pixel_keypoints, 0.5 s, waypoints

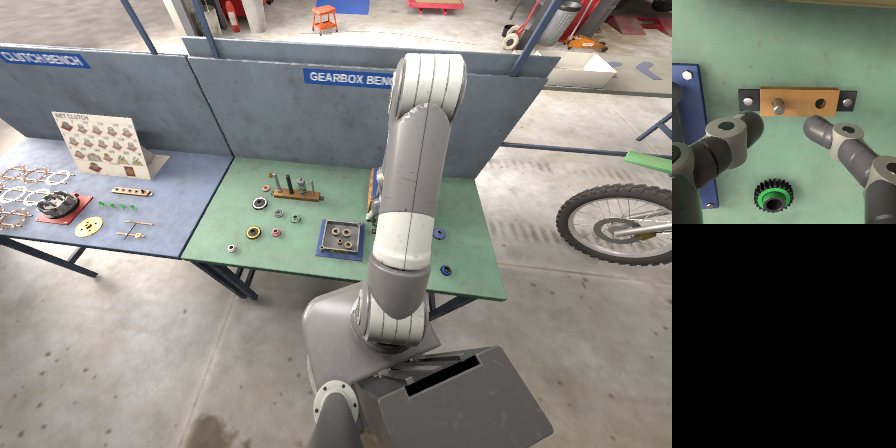R 206 3 976, 9 54 83, 99 7 -15, 31, tips 0 -28 176, 30 125 157, 0 26 178, -30 125 157. Base. Head -19 58. Camera 892, 0 -54 -84

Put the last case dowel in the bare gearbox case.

R548482529541505525549505528t500507500i500500500m500490500r500500500 B500500500 E500500
